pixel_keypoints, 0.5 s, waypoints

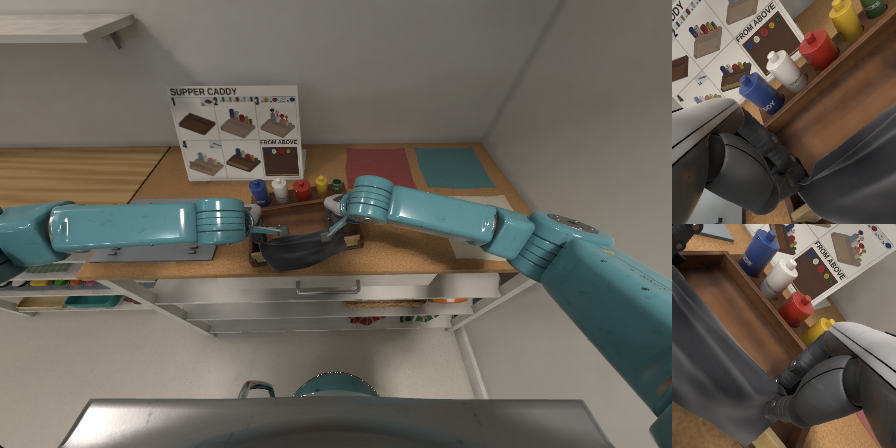R 1 13 580, 0 62 78, -41 -71 57, 0, tips 15 38 125, 22 50 126, 4 47 125. L -187 36 561, 0 62 78, 26 76 -60, 0, tips 11 -40 122, 21 -45 124, 3 -45 124. Base. Head 0 52. Camera 1357, 0 -62 -79

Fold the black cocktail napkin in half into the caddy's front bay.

R499443562501496554498488552t505540479i496474486m501489493 L415457567428509557428500556t509473486i496521488m502511494 B500500500 E499500
